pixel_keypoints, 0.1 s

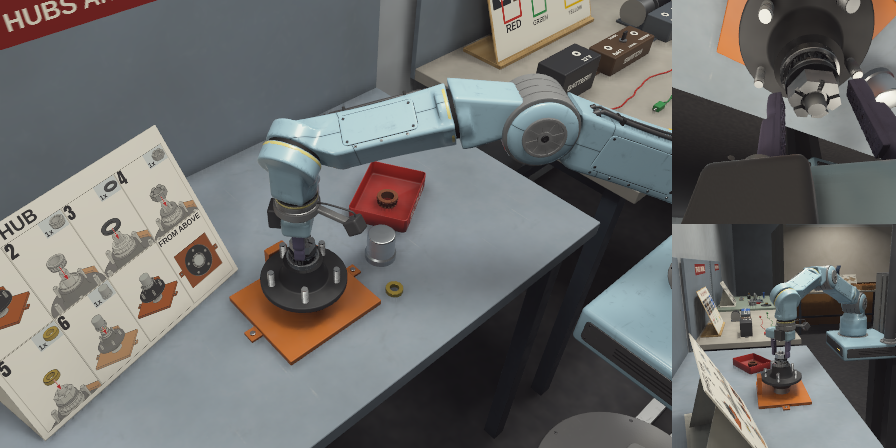R -57 42 1027, 1 72 69, 13 -68 72, 50. Base. Camera 1755, 0 -72 -69

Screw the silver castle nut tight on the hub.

R467451501478560502463516500 B500500500
